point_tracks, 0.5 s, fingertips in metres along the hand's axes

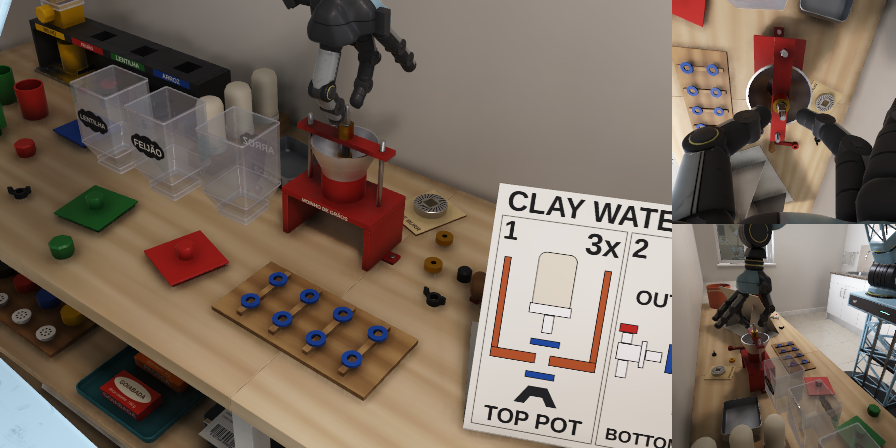R 16 -178 1054, 2 77 64, 57 -54 63, 29, tips 0 -27 176, 30 121 160, 0 25 178, -30 124 157. Camera 728, 2 -80 -59
0: (345.4, 21.6, 0.977)
1: (336.7, 107.3, 1.039)
2: (355.4, 92.8, 1.069)
3 thumb: (0.000, -0.027, 0.176)
4 index: (0.030, 0.121, 0.160)
5 middle: (0.000, 0.025, 0.178)
6 ring: (-0.030, 0.124, 0.157)

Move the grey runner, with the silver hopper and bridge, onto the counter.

0: (344.2, 31.7, 0.985)
1: (339.4, 113.2, 1.053)
2: (350.9, 104.0, 1.072)
3 thumb: (0.000, -0.018, 0.176)
4 index: (0.030, 0.125, 0.156)
5 middle: (0.000, 0.014, 0.179)
6 ring: (-0.030, 0.125, 0.157)
